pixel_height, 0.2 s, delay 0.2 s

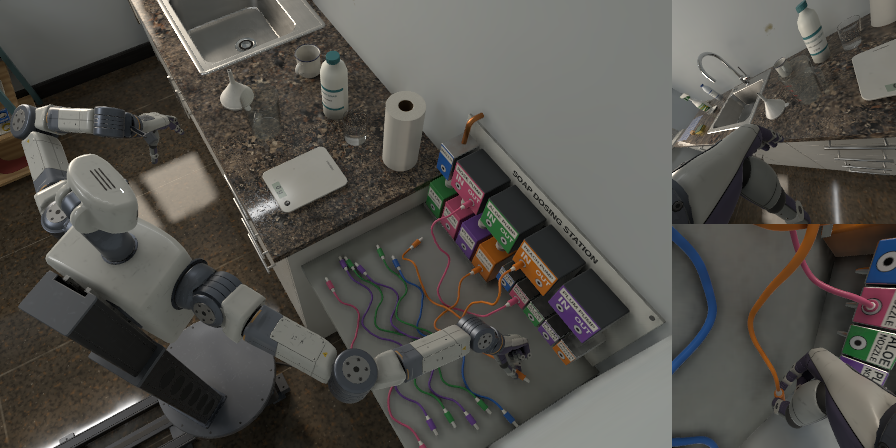R 416 1338 317, 43 62 -65, 58 36 73, 3, tips 15 33 124, 16 58 125, 7 44 65, -9 41 57, -21 41 52. L -526 1104 904, 0 100 0, -47 0 -88, 96, tips 15 12 123, 21 -106 124, 4 -106 125, -13 -107 122, -28 -104 102. Base. Camera 1375, -4 87 50, 100 4 0

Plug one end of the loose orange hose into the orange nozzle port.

R526371046477479506497t502518493i503482494m500501498r499501499l500500500 L166144272
